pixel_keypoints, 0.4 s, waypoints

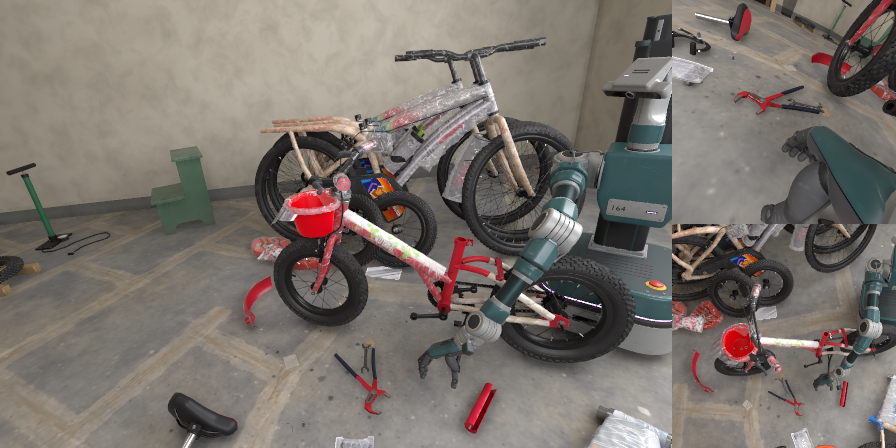R 308 466 1065, -3 98 19, -86 -13 50, 76, tips 15 2 124, 21 92 126, 4 92 125, -12 93 122, -28 93 108. Camera 918, -9 -91 -40

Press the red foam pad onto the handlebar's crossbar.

R605672495615734497587720493t500505500i500497500m500496500r500496500l500496501
